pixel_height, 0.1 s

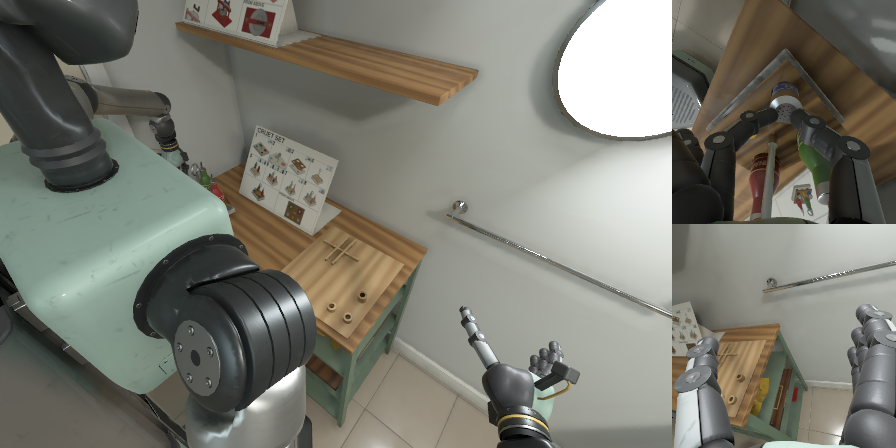R 314 499 262, 32 21 92, 89 25 -37, 126, tips 0 -75 145, 23 74 147, 0 74 147, -23 74 147. L -577 737 1011, 0 100 0, 13 0 99, 11, tips 0 15 145, 23 -102 129, 0 -13 146, -23 -96 135. Base. Camera 851, 3 68 73, 100 -4 0

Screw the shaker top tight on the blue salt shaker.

R505334353500500500500i500500500m500500500r500500500 L182182108500556501498t500499500i500500500m500501500r500495496 B500500500
